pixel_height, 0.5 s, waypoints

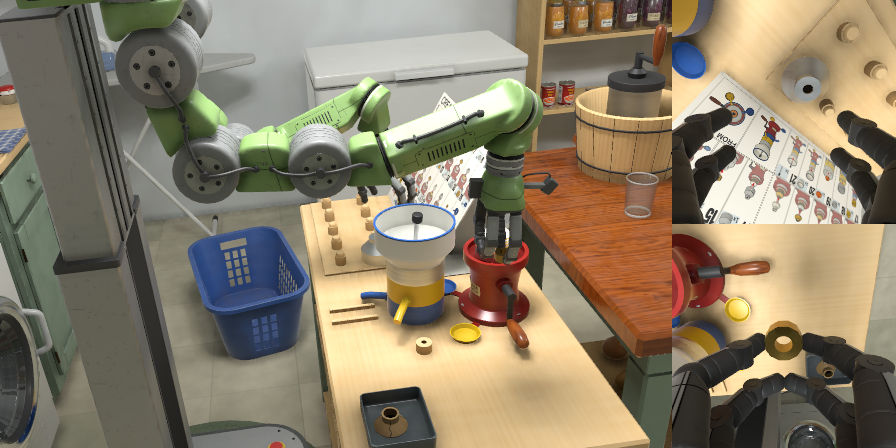R 228 595 1015, -7 100 -1, 6 0 -100, 25, tips 19 -21 147, 18 21 146, -18 6 142, -18 -7 142. L 70 680 1429, 12 98 13, -76 1 65, 88, tips 19 52 147, 18 -52 147, -18 -52 147, -18 52 147. Base. Camera 856, -3 46 89, 100 7 0

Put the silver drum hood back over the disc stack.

R493250261500500500484t500512496i499483494m500498499r500502499 L373233079500495501500t500500500i500500500m500500500r500501500 B500500500
